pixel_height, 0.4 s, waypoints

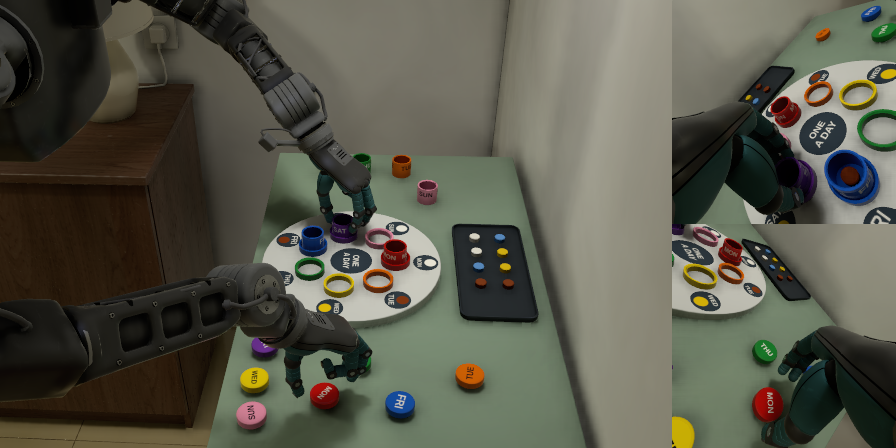R -26 753 719, -1 100 -1, 90 1 44, 59, tips 14 10 125, 24 84 125, 6 84 125, -10 40 66. L 4 749 1087, 0 100 -1, -87 1 48, 32, tips 16 -21 125, 24 -68 126, 6 -68 126, -10 -43 56. Base. Camera 799, -1 57 82, 100 1 0

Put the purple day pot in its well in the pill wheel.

R323377046500500500501t500500500i500499500m500500500r500500500 L343219049500500500530t500514499i500483499m500483499r500501506 B500500500
